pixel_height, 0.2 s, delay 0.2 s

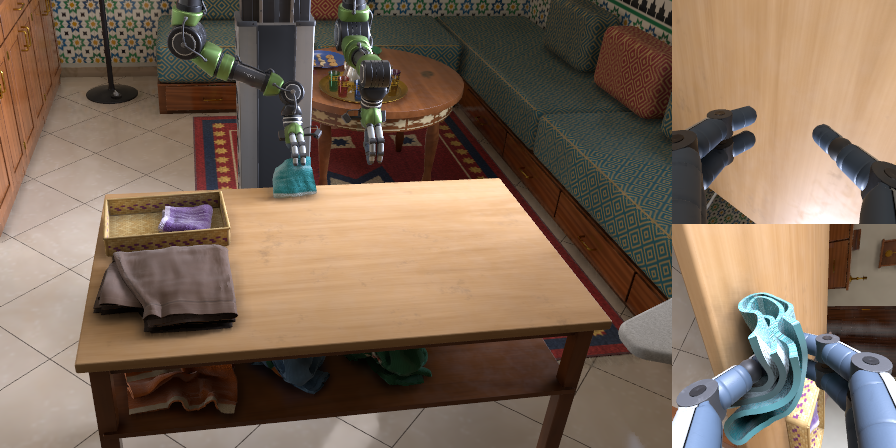R -61 967 1921, 17 40 -90, 8 -92 -39, 11, tips 0 -13 144, 12 15 146, -12 15 146. L 149 894 1839, 9 87 -49, -16 50 85, 47, tips 0 33 146, 12 -31 147, -12 -32 147. Base. Camera 1036, 3 52 85, 100 -5 0

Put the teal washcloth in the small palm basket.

R298154116516501502489t500502499i500498500m500498499 L372157142500500500501t500500500i500500500m500500500 B500500500
